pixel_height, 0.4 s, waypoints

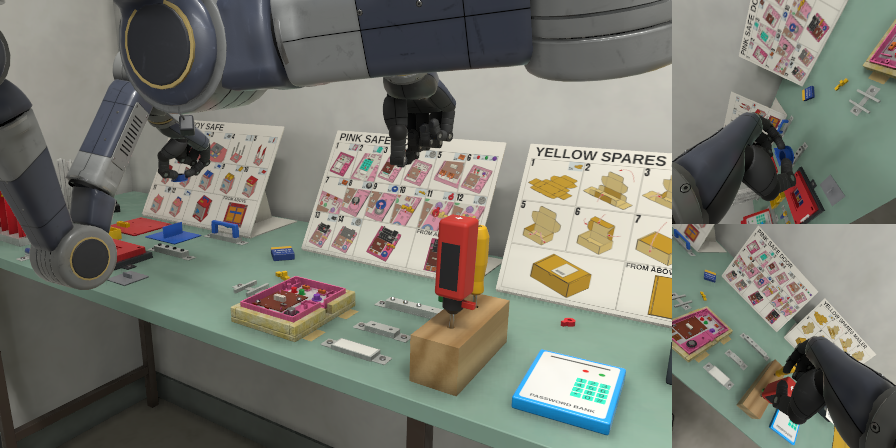R 90 135 757, 0 100 0, 41 0 91, 4, tips 18 33 106, 18 61 108, 6 44 74, -10 40 66, -21 39 59. L -293 209 1088, -37 89 28, -66 -4 -75, 8, tips 17 -30 107, 18 -61 109, 7 -45 63, -10 -43 56, -22 -42 50. Base. Camera 428, 0 27 96, 100 1 0

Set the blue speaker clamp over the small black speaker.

R406168293500500500501t500499500i500500500m500500500r500501500l500500500 L229226149499494502492t499495497i502509496m500500500r500500500l500500500 B500500500
